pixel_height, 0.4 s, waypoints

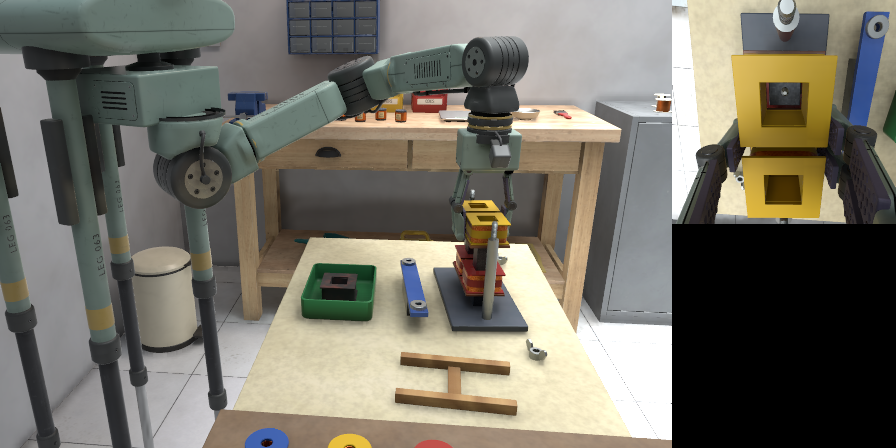R 223 298 826, 0 100 0, -100 0 3, 57. Base. Camera 429, 0 33 94, 100 1 0

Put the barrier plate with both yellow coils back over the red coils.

R479234113500500500494 B500500500
